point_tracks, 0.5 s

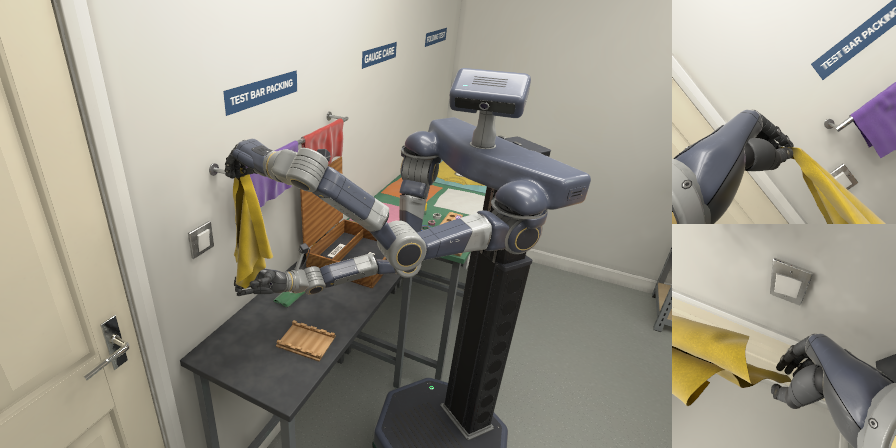R -241 157 1266, -32 9 -94, -94 -18 30, 22, tips 15 27 125, 21 63 126, 4 66 125, -13 65 122, -28 72 110. L -219 -122 1091, -54 41 74, 54 84 -8, 0, tips 17 -46 124, 22 -58 128, 4 -45 125, -13 -47 122, -28 -49 110. Base. Camera 1831, 1 -88 -48
0: (266.2, 272.5, 1.379)
1: (252.9, 282.5, 1.259)
2: (239.3, 279.2, 1.272)
3: (0.015, 0.027, 0.125)
4: (0.021, 0.063, 0.126)
5: (0.004, 0.066, 0.125)
6: (-0.013, 0.065, 0.122)
7: (-0.028, 0.072, 0.110)
10: (263.2, 143.3, 1.003)
11: (243.6, 174.4, 1.090)
12: (239.2, 167.3, 1.092)
13: (0.017, -0.046, 0.124)
14: (0.022, -0.058, 0.128)
15: (0.004, -0.045, 0.125)
16: (-0.013, -0.047, 0.122)
17: (-0.028, -0.049, 0.110)
base: (0.000, 0.000, 0.000)

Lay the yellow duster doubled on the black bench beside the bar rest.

0: (266.2, 272.5, 1.379)
1: (249.7, 281.8, 1.262)
2: (242.4, 280.0, 1.269)
3: (0.015, 0.037, 0.125)
4: (0.021, 0.050, 0.125)
5: (0.004, 0.056, 0.125)
6: (-0.013, 0.054, 0.122)
7: (-0.028, 0.062, 0.110)
13: (0.021, -0.083, 0.102)
14: (0.019, -0.029, 0.114)
15: (0.005, -0.036, 0.119)
